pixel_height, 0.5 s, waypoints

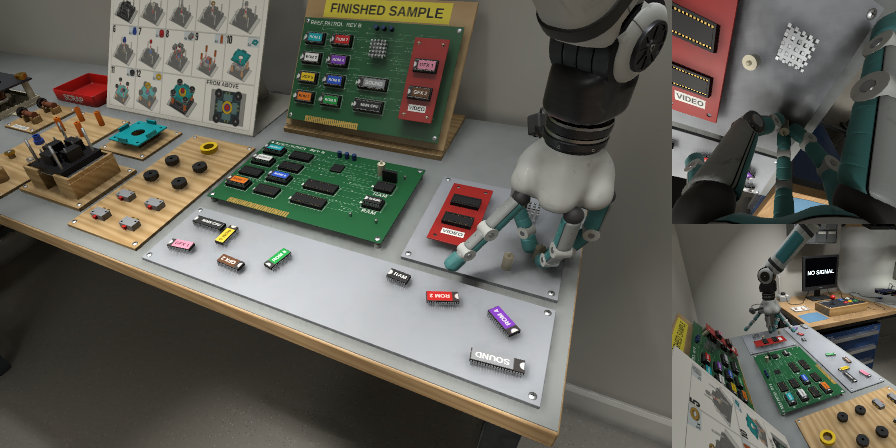R 223 387 396, 0 100 0, 55 0 -84, 10, tips 0 -12 148, 113 -37 129, 8 11 147, -8 11 148, -113 -36 130. Camera 406, -5 64 77, 100 7 0

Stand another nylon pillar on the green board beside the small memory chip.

R542242028500500500490t500511493i492502507m494492494r506492494l508502506
